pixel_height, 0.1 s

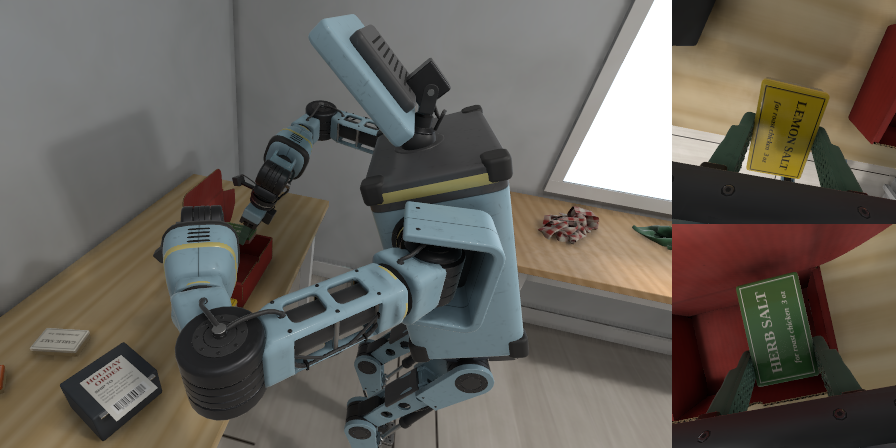R -187 596 833, -36 93 10, 21 -2 98, 55. L -203 590 551, -1 100 1, 20 -1 98, 55. Base. Camera 716, 6 54 84, 99 -11 0

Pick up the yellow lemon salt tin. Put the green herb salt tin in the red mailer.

R244234119499499501487 L211304126500500500487
